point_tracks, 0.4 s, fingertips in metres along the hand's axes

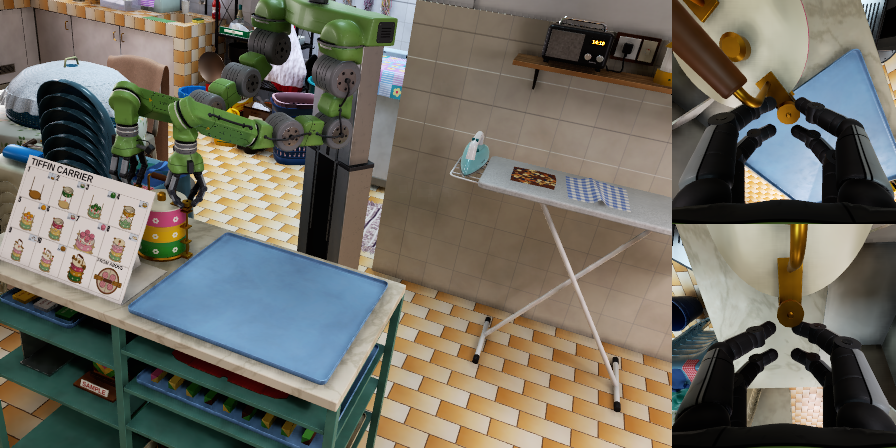R -609 -124 1746, -12 88 46, -38 38 -84, 17, tips 18 -16 147, 18 17 146, -18 16 146, -18 -16 146. L -424 -68 1671, -12 88 46, 87 -14 48, 20, tips 18 19 147, 18 -16 147, -18 -17 146, -18 17 146. Base. Camera 1761, 11 -88 -46
0: (127.0, 142.4, 1.691)
1: (132.8, 178.8, 1.761)
2: (124.4, 182.8, 1.730)
3 thumb: (0.018, -0.016, 0.147)
4 index: (0.018, 0.017, 0.146)
5 middle: (-0.018, 0.016, 0.146)
6 ring: (-0.018, -0.016, 0.146)
10: (184.8, 159.6, 1.616)
11: (191.6, 198.3, 1.681)
12: (177.7, 199.9, 1.661)
13 thumb: (0.018, 0.019, 0.147)
14 index: (0.018, -0.016, 0.147)
15 middle: (-0.018, -0.017, 0.146)
16 ring: (-0.018, 0.017, 0.146)
base: (0.000, 0.000, 0.000)

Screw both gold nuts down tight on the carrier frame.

0: (129.2, 143.4, 1.689)
1: (136.6, 179.2, 1.765)
2: (125.6, 184.6, 1.724)
3 thumb: (0.019, -0.019, 0.147)
4 index: (0.018, 0.025, 0.147)
5 middle: (-0.018, 0.020, 0.147)
6 ring: (-0.018, -0.019, 0.146)
10: (186.7, 162.0, 1.617)
11: (194.2, 200.5, 1.683)
12: (178.8, 202.4, 1.661)
13 thumb: (0.019, 0.020, 0.147)
14 index: (0.018, -0.019, 0.147)
15 middle: (-0.018, -0.020, 0.146)
16 ring: (-0.018, 0.020, 0.146)
